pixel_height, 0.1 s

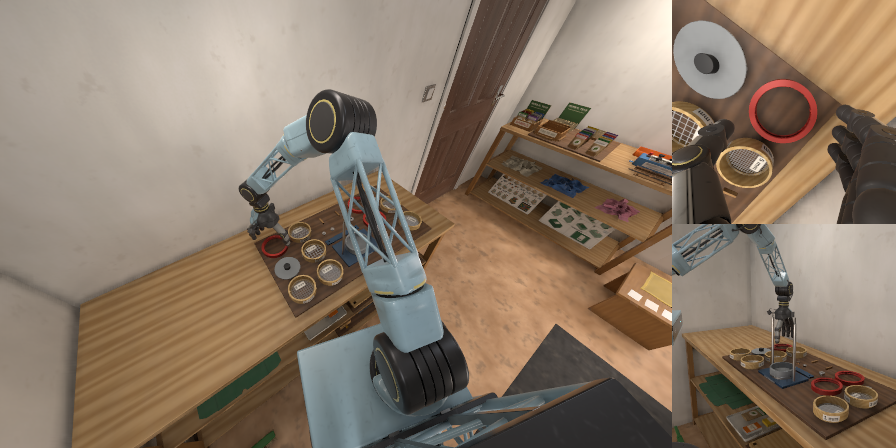R -291 793 636, 1 100 -1, -92 1 40, 135, tips 0 -80 176, 30 78 179, 0 78 178, -30 78 179. Head -17 48. Camera 884, 0 74 67, 100 0 0

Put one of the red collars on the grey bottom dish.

R272237079501500500499t500500500i500500500m500500500r500500500
